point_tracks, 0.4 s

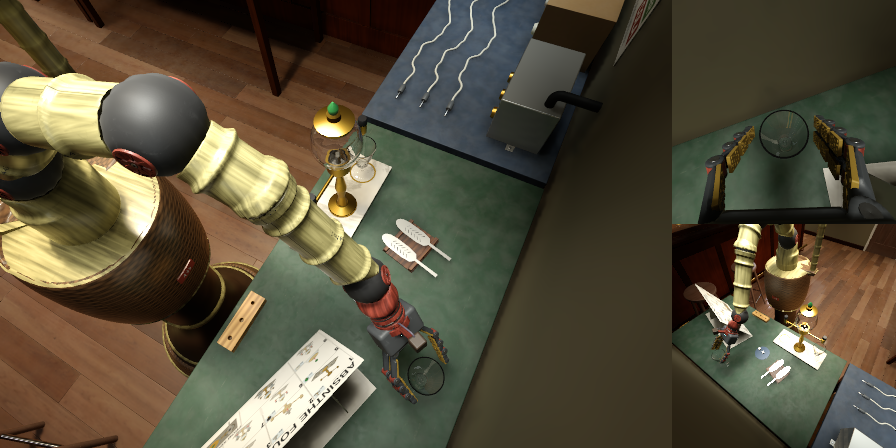R 183 310 822, 47 77 44, -75 61 -26, 94. Base. Camera 1862, -6 -44 -89
0: (400.6, 335.8, 0.769)
1: (442.6, 354.0, 0.836)
2: (404.4, 392.9, 0.807)
base: (0.000, 0.000, 0.000)

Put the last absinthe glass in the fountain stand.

0: (400.8, 335.9, 0.770)
1: (436.2, 360.7, 0.832)
2: (411.4, 385.8, 0.813)
